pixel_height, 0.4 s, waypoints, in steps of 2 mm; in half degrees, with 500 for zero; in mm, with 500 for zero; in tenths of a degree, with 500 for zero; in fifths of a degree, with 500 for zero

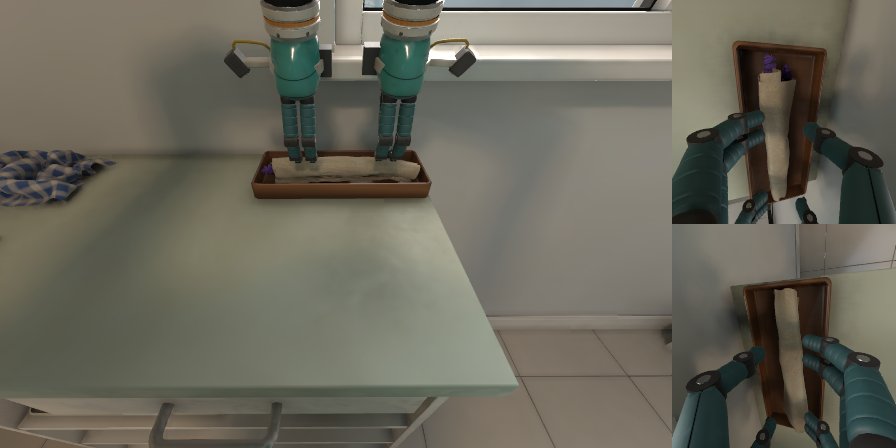R 78 167 385, 0 96 27, -2 27 -96, 41, tips 0 -29 146, 12 28 147, -12 28 147. L -47 170 385, 0 97 26, 1 -26 97, 42, tips 0 30 146, 12 -29 147, -12 -29 146. Base. Head 0 42. Camera 1049, 0 67 74, 100 0 0

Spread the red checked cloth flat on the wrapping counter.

R389133451500500500502t500499500i500501500m500501500 L300135449501500500501t500499500i500500500m500500500 B500500500
